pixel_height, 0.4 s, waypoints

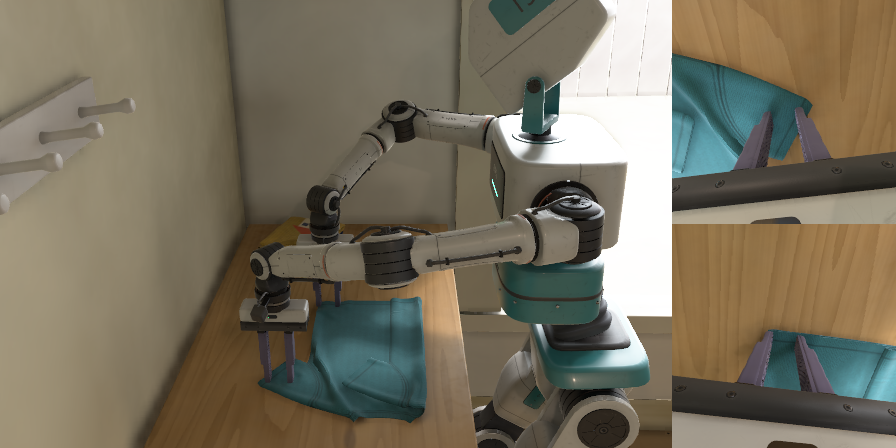R -54 873 1530, 0 100 0, 100 0 -9, 34. L -150 873 1233, -1 100 1, -100 -1 8, 34. Base. Camera 887, -2 40 92, 100 4 0

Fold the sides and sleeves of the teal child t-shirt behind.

R327301010500500500486 L278375011500500500486 B500500500
